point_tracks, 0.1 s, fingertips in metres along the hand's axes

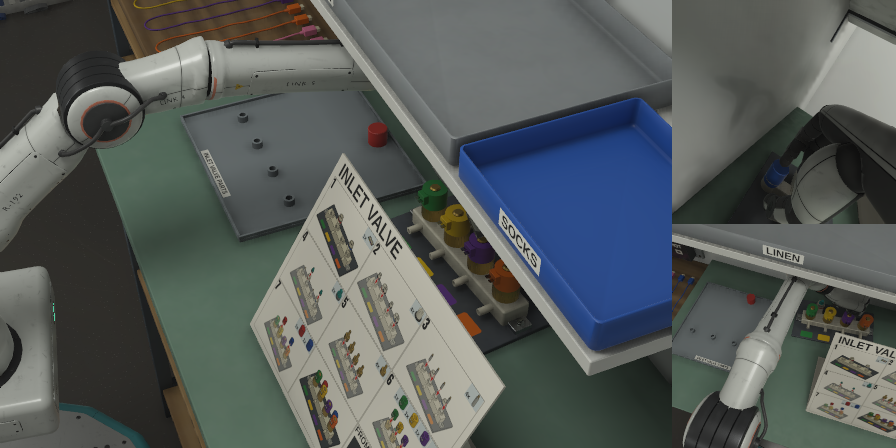R 256 10 1533, 30 76 57, 54 36 -76, 27, tips 21 33 176, 21 100 178, 9 62 104, -14 57 93, -30 56 83. Base. Camera 1130, -3 -74 -68
0: (495.3, 163.8, 1.464)
1: (502.6, 224.3, 1.551)
2: (524.6, 236.2, 1.515)
3 thumb: (0.021, 0.033, 0.176)
4 index: (0.021, 0.100, 0.178)
5 middle: (0.009, 0.062, 0.104)
6 ring: (-0.014, 0.057, 0.093)
7 little: (-0.030, 0.056, 0.083)
base: (0.000, 0.000, 0.000)

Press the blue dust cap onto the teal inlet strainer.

0: (494.8, 167.4, 1.471)
1: (501.9, 227.5, 1.557)
2: (523.7, 239.4, 1.521)
5 middle: (0.009, 0.062, 0.105)
7 little: (-0.030, 0.055, 0.084)
